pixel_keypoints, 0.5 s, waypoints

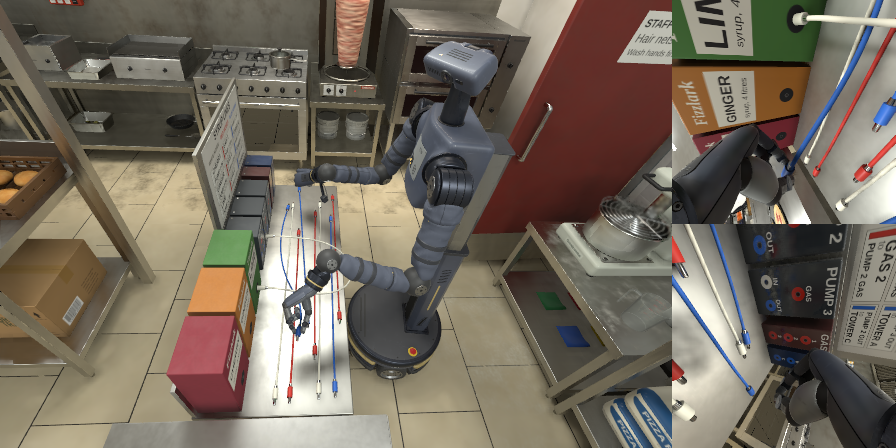R -144 -183 1424, -3 -2 100, -100 8 -3, 0, tips 16 40 122, 18 49 123, 7 45 63, -10 43 56, -22 42 51. L -112 311 921, 7 100 -5, 100 -7 -4, 3, tips 13 -33 123, 17 -57 125, 6 -45 62, -10 -43 56, -22 -42 51. Base. Camera 1002, 6 -71 -70

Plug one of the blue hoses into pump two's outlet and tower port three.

R470433506474438505469438505t501517495i502484495m500499508r500498507l501497507 L464592507470652507466653507t507484495i502515495r500500500l500500499 B500500500
